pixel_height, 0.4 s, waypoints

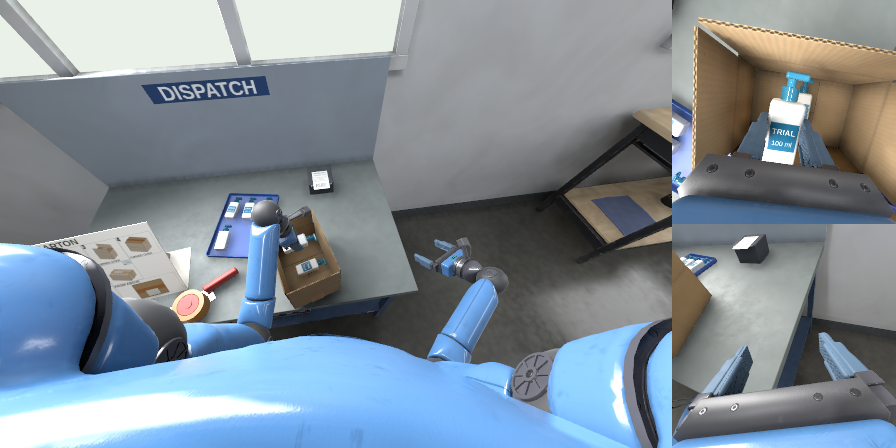R 340 749 357, -46 57 68, 83 0 56, 94. L -139 703 370, 19 97 14, 38 6 -92, 43. Base. Camera 877, 0 85 53, 100 0 0

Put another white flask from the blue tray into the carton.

R427250128 L297247086499500500491 B500500500
